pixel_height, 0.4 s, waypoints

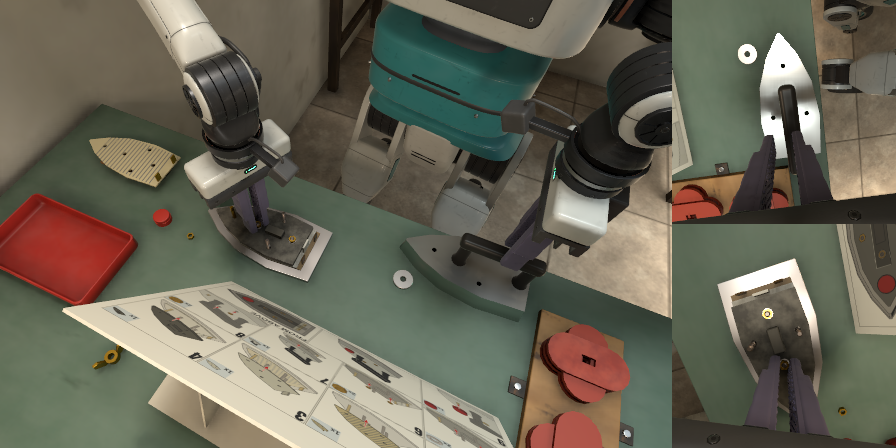R -106 543 333, 0 100 0, -76 0 -65, 11. L 255 459 241, 0 100 0, 40 0 92, 21. Base. Camera 580, 3 86 52, 100 -4 0

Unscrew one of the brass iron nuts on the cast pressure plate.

R255220037499425500490 L514250121500500501500 B500500500
